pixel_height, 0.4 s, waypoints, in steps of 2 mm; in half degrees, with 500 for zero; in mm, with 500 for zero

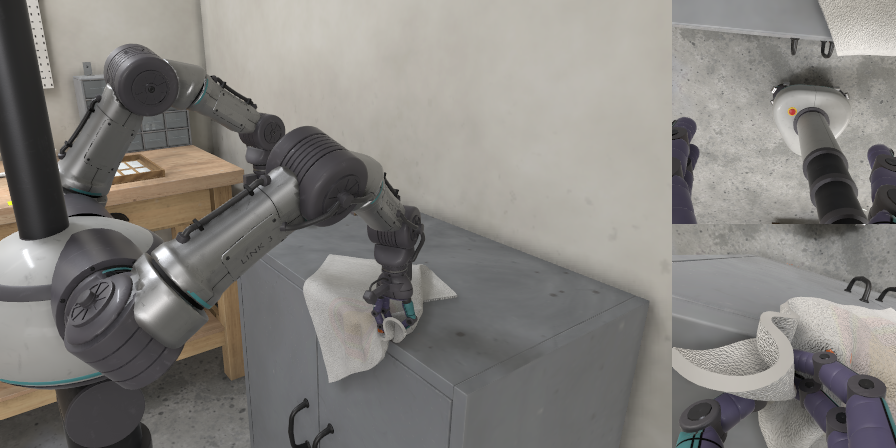R 85 436 721, 3 100 2, -81 1 58, 0, tips 0 -7 95, 8 7 95, -8 1 97. L -129 337 921, 0 100 0, 56 0 -83, 83, tips 0 50 96, 8 -49 97, -8 -49 97. Camera 1351, 0 34 94, 100 1 0

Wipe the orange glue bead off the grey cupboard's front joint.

R390327456500500500500t500530472i500475483m500471475 L266224507
